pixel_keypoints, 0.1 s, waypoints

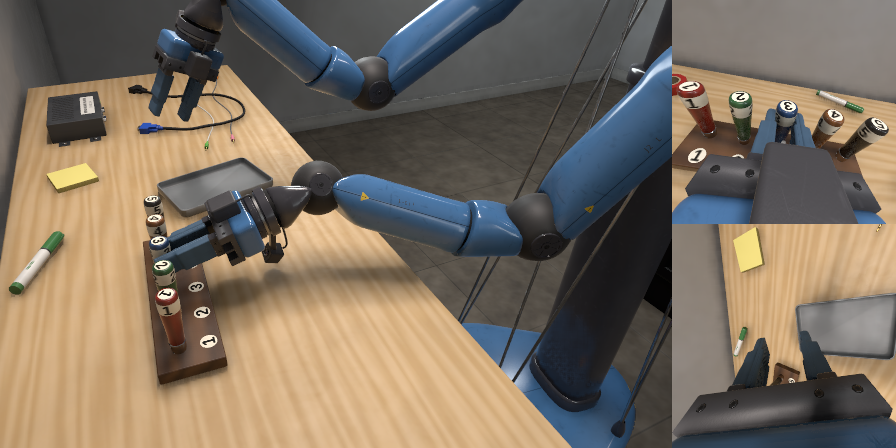R -283 -196 854, -45 80 40, 68 2 73, 43. L -224 44 657, -89 42 -17, -39 -53 76, 23. Camera 490, 1 -83 -56

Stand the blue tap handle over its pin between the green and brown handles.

R358229500 L413491501327529511333569489
